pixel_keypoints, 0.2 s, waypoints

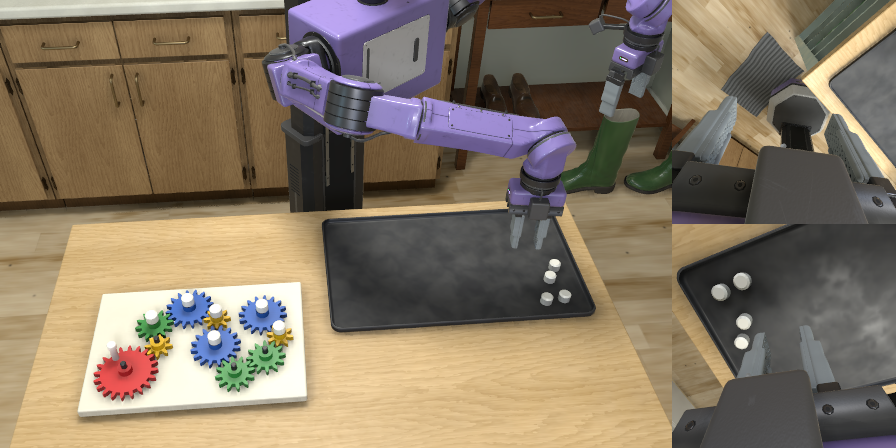R 357 29 1336, -1 80 60, -100 -5 4, 33. L 571 -249 1416, 1 73 68, -75 45 -48, 94. Base. Camera 1912, -1 -73 -68

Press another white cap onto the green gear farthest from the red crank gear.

R729442521731521519703519519 L800231500 B500500500
